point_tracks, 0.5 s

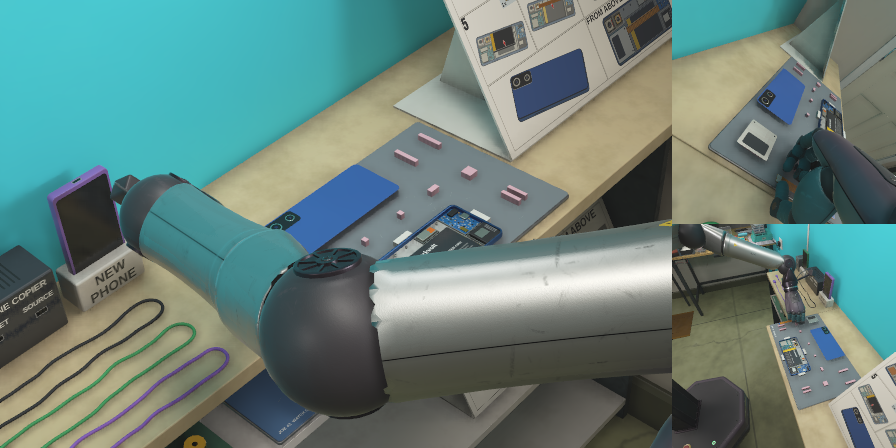R -72 94 1185, 5 77 64, 71 -48 53, 4, tips 18 33 106, 18 61 108, 6 43 74, -10 40 66, -22 39 60. Camera 834, -6 -76 -64
0: (256.2, 224.1, 1.109)
1: (257.9, 317.4, 1.178)
2: (274.9, 305.5, 1.191)
3: (0.018, 0.033, 0.106)
4: (0.018, 0.061, 0.108)
5: (0.006, 0.043, 0.074)
6: (-0.010, 0.040, 0.066)
7: (-0.022, 0.039, 0.060)

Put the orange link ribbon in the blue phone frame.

0: (262.3, 219.4, 1.113)
1: (263.2, 312.2, 1.184)
2: (281.0, 301.2, 1.195)
3: (0.017, 0.033, 0.106)
4: (0.018, 0.062, 0.107)
5: (0.007, 0.043, 0.074)
7: (-0.021, 0.039, 0.060)
